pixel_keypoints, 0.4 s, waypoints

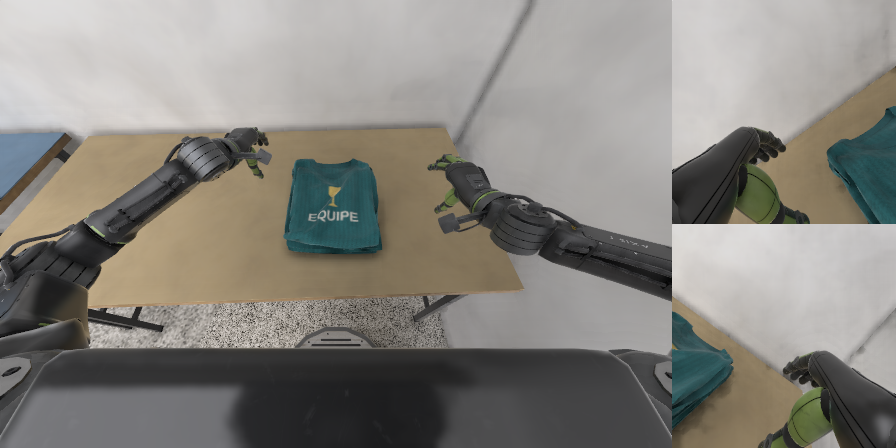R 244 -87 544, -10 4 99, -9 -100 3, 90, tips 15 -5 125, 21 100 126, 3 99 125, -13 99 122, -27 97 106. L -205 -182 620, 9 19 98, -3 98 -19, 83, tips 15 2 124, 21 -96 126, 4 -96 125, -13 -96 122, -27 -95 107. Base. Head 0 57. Camera 627, 0 -54 -84

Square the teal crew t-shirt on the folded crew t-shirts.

R633427500601477500596414500t500501500i500499500m500500500r500500500l499503498 L382377438408444448412386452t500501500i500498500m500498500r500500500l499498499 B500500500 E500500
